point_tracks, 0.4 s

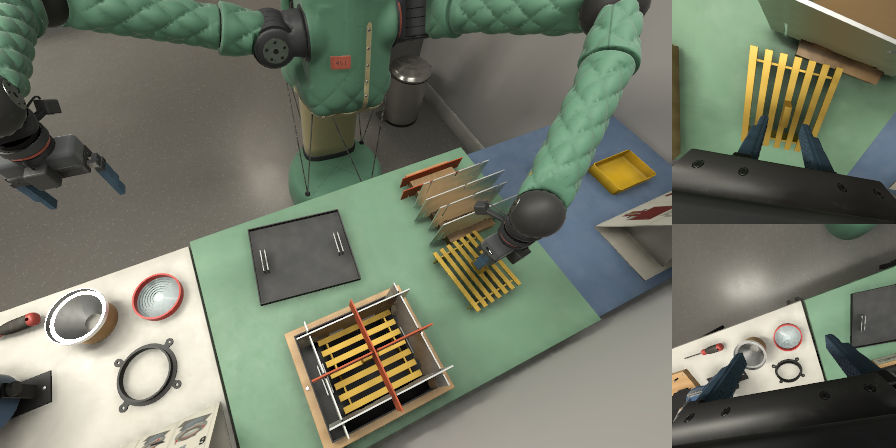R -469 -55 604, -2 49 87, 96 -24 16, 110. L 364 84 773, -2 49 87, 87 -42 25, 44. Camera 810, 2 -49 -87
0: (32.9, 149.4, 0.499)
1: (46.0, 201.4, 0.593)
2: (121.0, 185.5, 0.614)
10: (511.6, 235.2, 0.668)
11: (496.7, 252.3, 0.781)
12: (476.7, 264.0, 0.765)

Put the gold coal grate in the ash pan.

0: (33.2, 150.9, 0.499)
1: (46.1, 202.6, 0.594)
2: (121.1, 186.7, 0.614)
10: (511.0, 234.3, 0.671)
11: (496.1, 251.2, 0.784)
12: (476.1, 262.9, 0.768)
